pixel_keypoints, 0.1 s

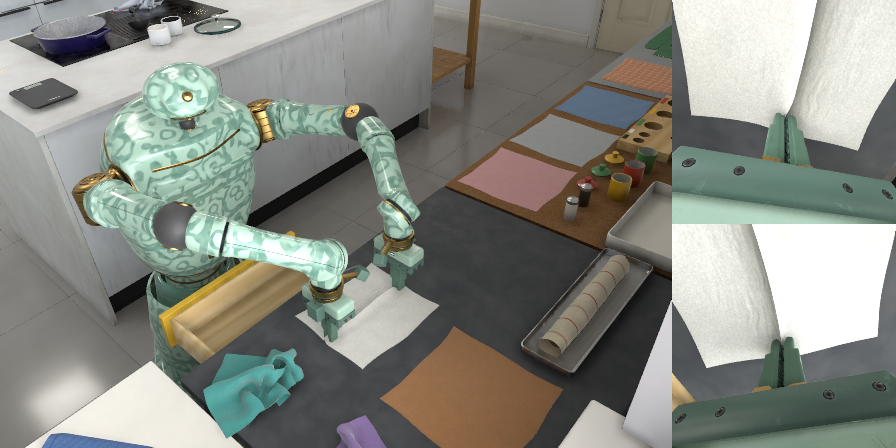R -11 236 1262, 5 80 59, 69 40 -60, 3. L 146 139 1377, 6 80 59, -69 -39 60, 2. Base. Camera 1734, -6 -80 -60

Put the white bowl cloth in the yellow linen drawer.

R490601500489657501498667498 L561527499556582501565591498 B500500500
